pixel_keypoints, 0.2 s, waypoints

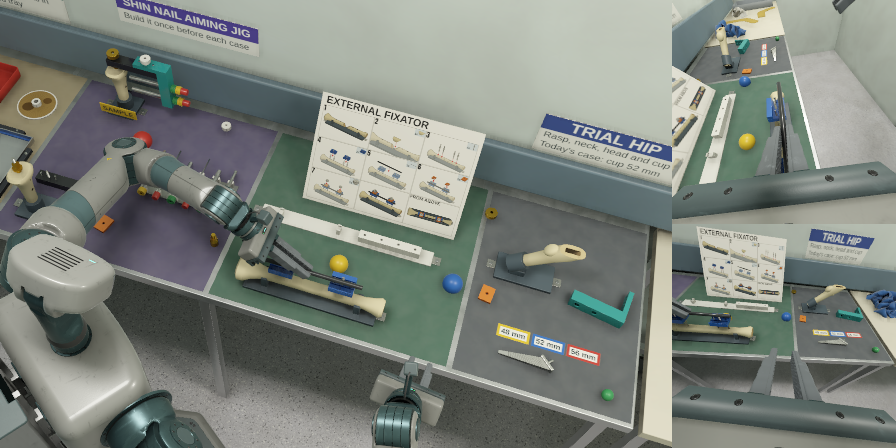R 169 291 1506, 26 -22 94, 92 35 -17, 26. L -73 107 1724, 67 58 46, -30 78 -55, 10. Base. Camera 1635, 6 -55 -83

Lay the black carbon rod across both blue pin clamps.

R572750500 L431525502467574504469563501 B500500500
